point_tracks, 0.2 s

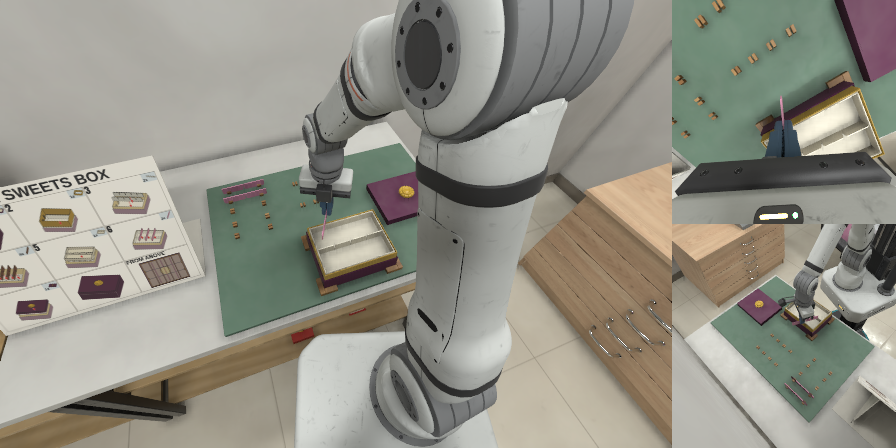R -22 -36 701, -1 59 81, 99 11 -6, 1. Camera 651, 0 -59 -80
0: (325.3, 172.4, 0.604)
1: (321.7, 207.9, 0.702)
2: (330.3, 208.8, 0.700)

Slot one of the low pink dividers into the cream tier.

0: (350.2, 179.4, 0.592)
1: (343.7, 215.6, 0.688)
2: (351.9, 214.7, 0.690)
